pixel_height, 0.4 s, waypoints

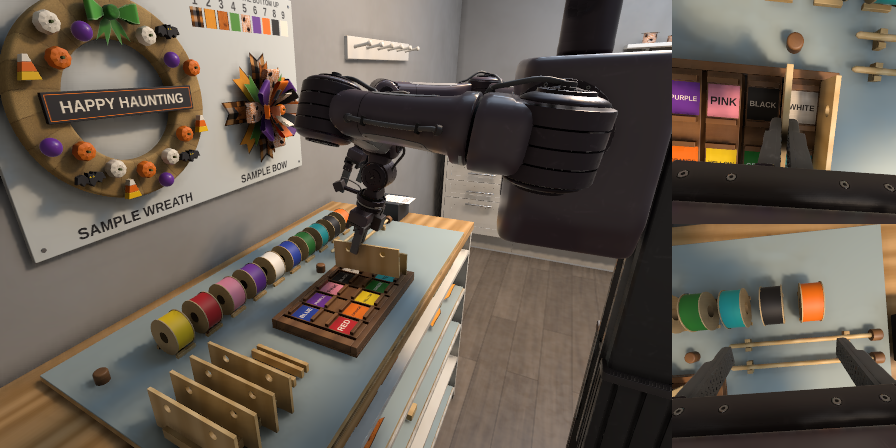R 37 313 1134, -32 93 19, 50 0 87, 110. L 38 412 871, -25 96 15, 50 0 87, 5. Base. Camera 527, -1 37 93, 100 3 0

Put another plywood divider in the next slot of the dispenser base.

R350182214500500500500 L355247116500500500495 B500500500
